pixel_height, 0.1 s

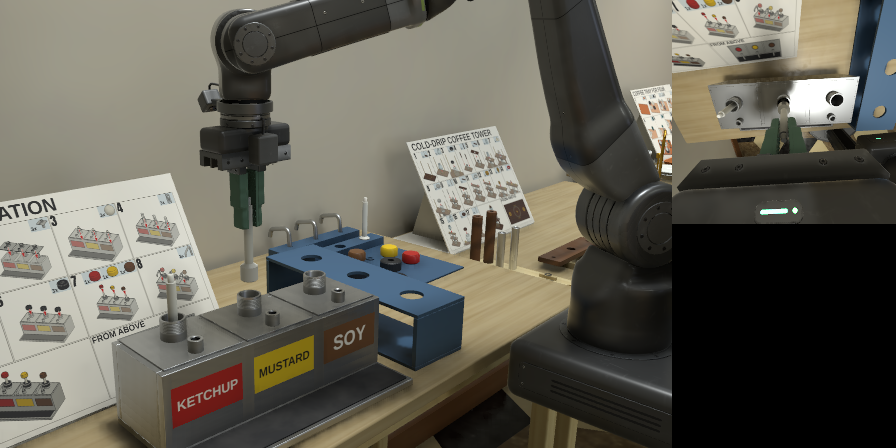R -112 252 901, 0 100 0, 70 0 71, 11. Base. Camera 503, 0 28 96, 100 -1 0

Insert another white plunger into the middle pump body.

R247219248500500500497
